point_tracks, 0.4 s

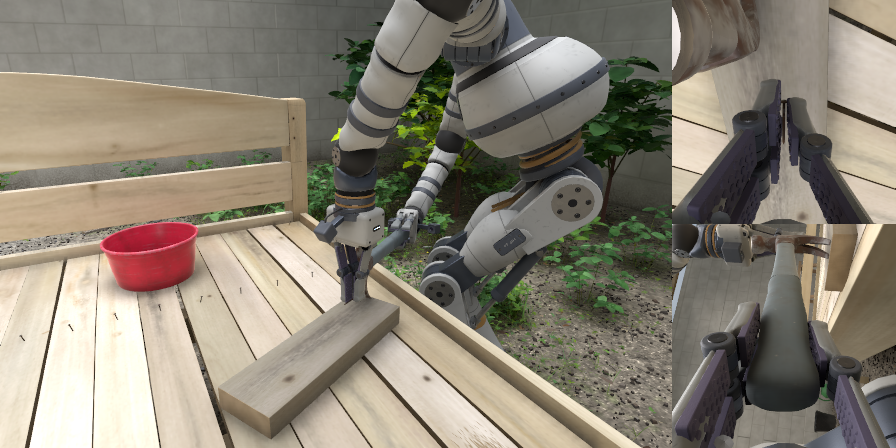R 153 28 1054, -27 19 -94, -4 98 21, 32. L 33 112 754, 2 94 33, 76 21 -62, 4. Camera 470, -1 -94 -33
0: (405.7, 225.1, 1.168)
1: (400.5, 224.3, 1.049)
2: (398.9, 245.6, 1.060)
10: (354.2, 222.0, 0.714)
11: (359.8, 291.1, 0.746)
12: (348.9, 287.0, 0.761)

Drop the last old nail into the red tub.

0: (405.8, 225.2, 1.168)
1: (400.3, 226.3, 1.050)
2: (398.9, 243.5, 1.059)
10: (331.0, 209.9, 0.712)
11: (333.1, 278.9, 0.749)
12: (323.6, 275.1, 0.760)
